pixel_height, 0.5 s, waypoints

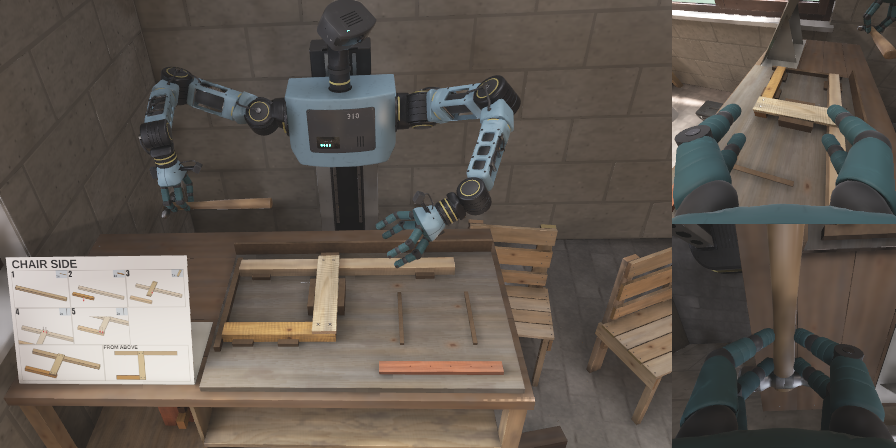R -482 913 1297, 8 100 -2, -8 -1 -100, 16, tips 19 -16 129, 19 17 131, -19 17 130, -19 -17 130. L 76 870 1034, -88 44 -17, -19 0 98, 90, tips 19 53 131, 19 -53 131, -19 -53 131, -19 53 131. Base. Camera 1083, -4 61 79, 100 6 0

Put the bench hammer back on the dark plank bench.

R176204160504544509485t499524488i499463477m499463476r499537477 L389243213500500500501t500500500i500500500m500500500r500500500 B500500500
